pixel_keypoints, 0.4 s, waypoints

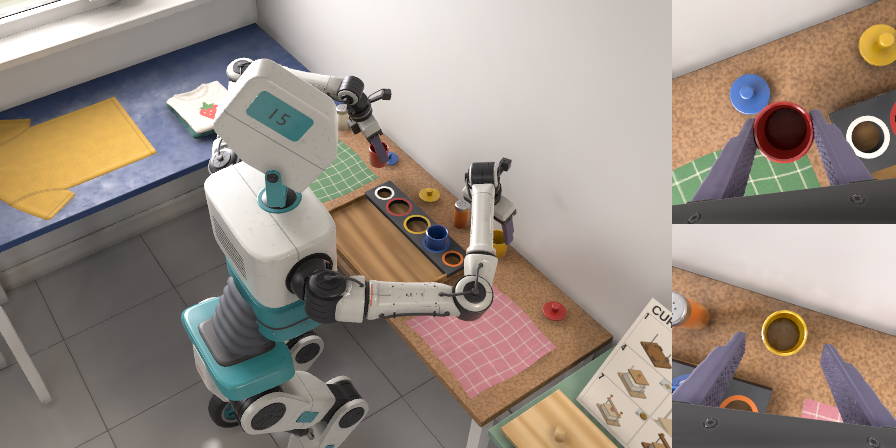R 411 15 1949, 27 49 83, 67 52 -53, 82. L 127 -211 2197, 34 56 75, 36 66 -66, 56. Base. Camera 1512, -3 -70 -71

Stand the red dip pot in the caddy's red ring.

R652472500641492500672523500 L546393458560448456557425456 B500500500
